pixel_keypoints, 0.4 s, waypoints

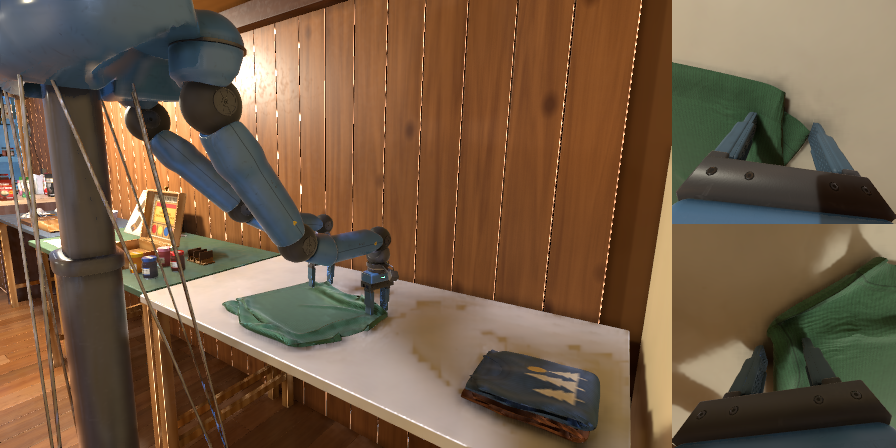R 128 264 1177, 0 98 17, -81 10 -57, 50. L -57 221 1429, -4 99 14, 81 -5 58, 73. Base. Camera 482, 0 -98 -17

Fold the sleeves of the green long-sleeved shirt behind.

R540570499547621497532627502 L484541499492584497475588502 B500500500
